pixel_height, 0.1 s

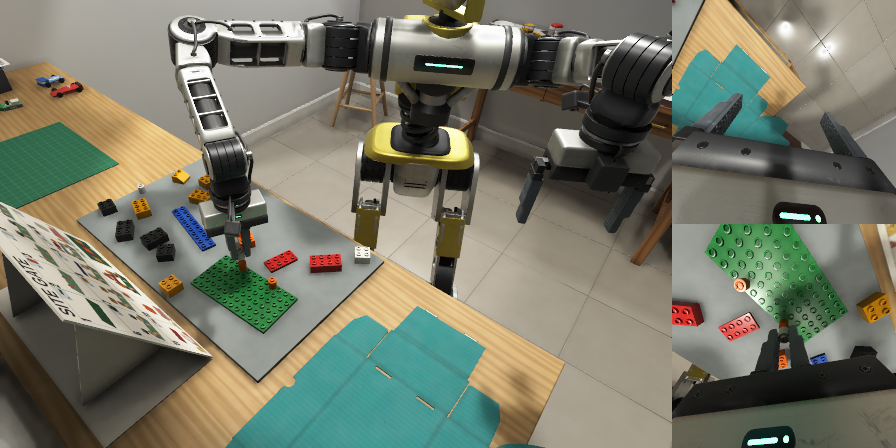R -166 595 591, 0 100 0, -91 0 -42, 14. L 334 375 453, 0 100 0, 99 0 -13, 110. Base. Camera 661, 2 66 75, 100 -3 0

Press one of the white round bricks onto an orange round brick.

R239252059500500500486 L567217286 B500500500
